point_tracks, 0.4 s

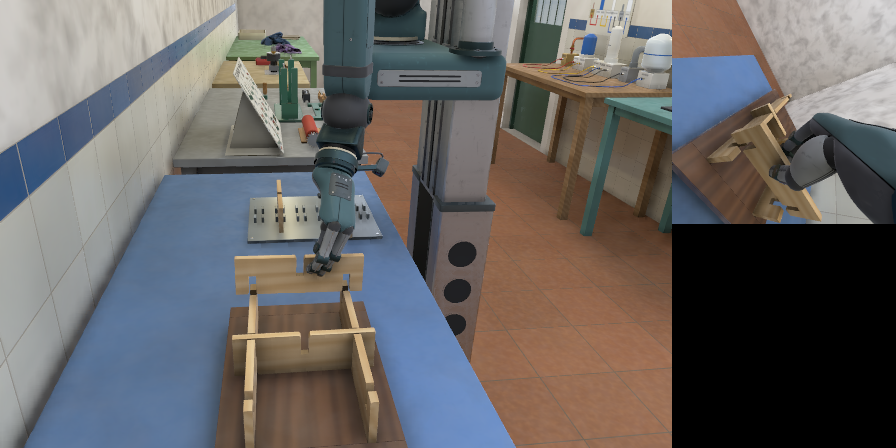R -26 59 785, -36 87 34, 16 42 -89, 5, tips 16 36 124, 20 56 125, 5 56 125. Base. Camera 507, 2 -91 -41
0: (347.4, 191.0, 0.744)
1: (316.3, 258.7, 0.796)
2: (318.5, 266.8, 0.774)
3: (0.016, 0.036, 0.124)
4: (0.020, 0.056, 0.125)
5: (0.005, 0.056, 0.125)
base: (0.000, 0.000, 0.000)

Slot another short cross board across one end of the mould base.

0: (347.5, 194.9, 0.747)
1: (316.7, 262.9, 0.797)
2: (318.4, 269.5, 0.779)
3: (0.017, 0.051, 0.118)
4: (0.021, 0.045, 0.121)
5: (0.005, 0.050, 0.123)
